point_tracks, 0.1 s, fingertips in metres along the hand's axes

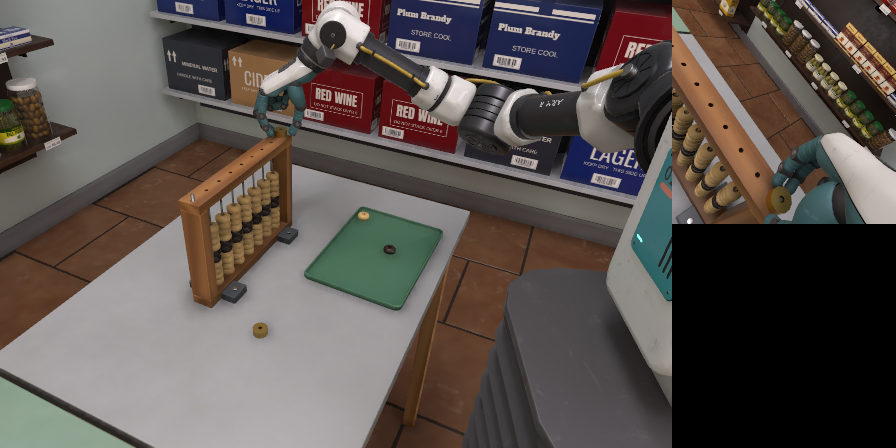R -106 -186 1005, -3 83 56, -100 -4 0, 26, tips 15 26 124, 24 68 126, 6 68 126, -10 40 64, -22 39 58. Base. Camera 650, 4 -82 -57
0: (278.9, 66.4, 0.938)
1: (292.5, 128.3, 1.005)
2: (268.7, 127.3, 1.005)
3 thumb: (0.015, 0.026, 0.124)
4 index: (0.024, 0.068, 0.126)
5 middle: (0.006, 0.068, 0.126)
6 ring: (-0.010, 0.040, 0.064)
7 little: (-0.022, 0.039, 0.058)
base: (0.000, 0.000, 0.000)

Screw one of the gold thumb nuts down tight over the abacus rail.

0: (279.1, 65.8, 0.940)
1: (291.0, 125.9, 1.014)
2: (269.4, 128.6, 0.999)
3 thumb: (0.015, 0.027, 0.125)
4 index: (0.024, 0.065, 0.126)
5 middle: (0.006, 0.065, 0.126)
6 ring: (-0.010, 0.040, 0.066)
7 little: (-0.022, 0.039, 0.060)
base: (0.000, 0.000, -0.001)
